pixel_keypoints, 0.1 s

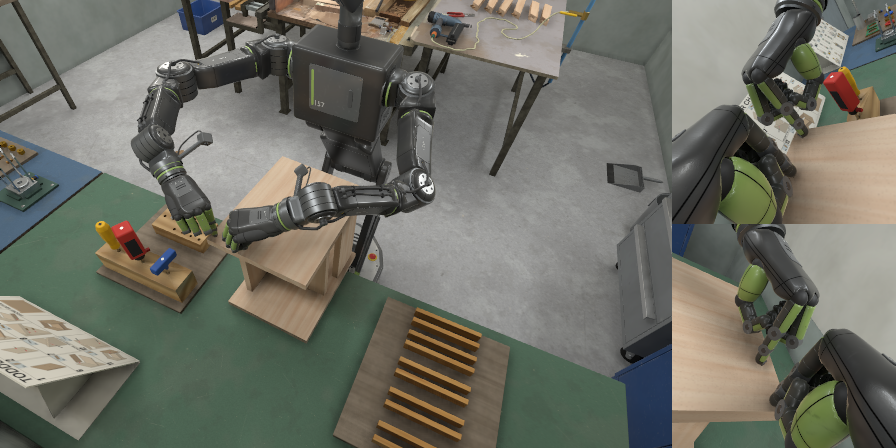R -271 19 824, 22 79 57, 56 37 -74, 0, tips 21 44 80, 18 45 123, 6 44 74, -10 40 66, -23 38 60. L -212 37 815, -42 55 72, 90 17 40, 0, tips 21 -44 80, 17 -51 126, 6 -44 74, -10 -40 67, -22 -39 59. Base. Camera 1778, 6 -64 -77

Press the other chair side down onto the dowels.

R351449500374514501376519501t500500500i499503501m500500500r499500500l500500500 L413483498404531499395530499t500499500i500503499m500500501r500500500l500500500 B500500500
